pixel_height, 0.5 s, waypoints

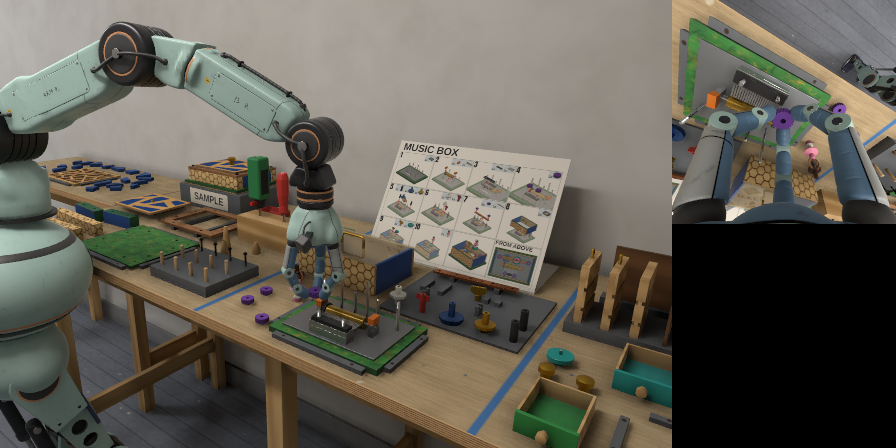R -32 375 814, 0 100 1, -78 -1 63, 19, tips 0 -19 146, 15 9 146, -15 8 146. Base. Camera 466, 0 30 95, 100 -1 0

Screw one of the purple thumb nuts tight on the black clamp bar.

R317299075500500499486t500513494i487490492m515491492 B500500500
